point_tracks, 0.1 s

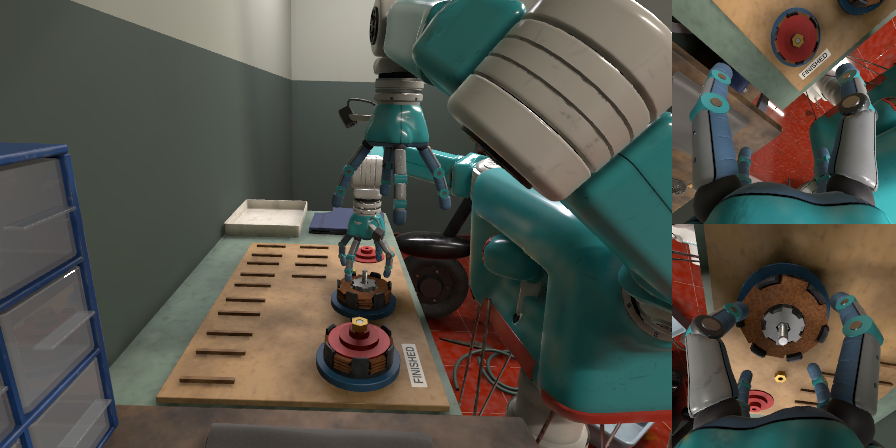R 64 96 885, -2 96 30, -83 -18 52, 94, tips 0 -55 123, 67 0 123, 0 52 123, -70 0 123. L 75 -32 534, -2 95 31, 0 -31 95, 126, tips 0 73 123, 73 0 123, 0 -73 123, -73 0 123. Base. Camera 1223, 2 -95 -31
0: (365.7, 214.2, 0.850)
1: (386.0, 271.6, 0.856)
2: (342.1, 259.7, 0.915)
3: (0.000, -0.055, 0.123)
4: (0.067, 0.000, 0.123)
5: (0.000, 0.052, 0.123)
6: (-0.070, 0.000, 0.123)
10: (396.5, 107.8, 0.497)
11: (384.0, 187.9, 0.603)
12: (398.5, 215.2, 0.464)
13: (0.000, 0.073, 0.123)
14: (0.073, 0.000, 0.123)
15: (0.000, -0.073, 0.123)
16: (-0.073, 0.000, 0.123)
base: (0.000, 0.000, 0.000)

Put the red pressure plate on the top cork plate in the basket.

0: (364.8, 205.6, 0.876)
1: (381.5, 260.4, 0.887)
2: (344.8, 251.2, 0.937)
3: (0.000, -0.049, 0.123)
5: (0.000, 0.040, 0.123)
10: (396.9, 107.8, 0.497)
11: (384.2, 187.9, 0.603)
12: (398.8, 215.1, 0.464)
